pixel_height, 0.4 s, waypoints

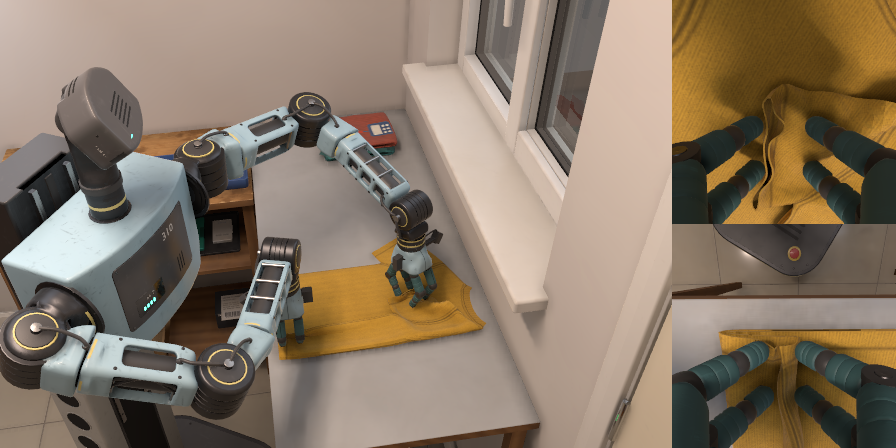R -131 1094 939, 1 100 -3, -14 3 99, 17, tips 18 -18 130, 19 15 129, -19 16 129, -19 -16 129. L 132 1092 1047, 4 99 -10, 64 -10 -76, 28, tips 19 22 131, 19 -22 131, -19 -22 131, -19 22 131. Base. Camera 1119, -2 65 76, 100 3 0

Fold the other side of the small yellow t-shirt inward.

R289331025503500501495t500502500i500498501m500498500r500502500 L409290028505500499499t500500500i500500500m500500500r500500500 B500500500
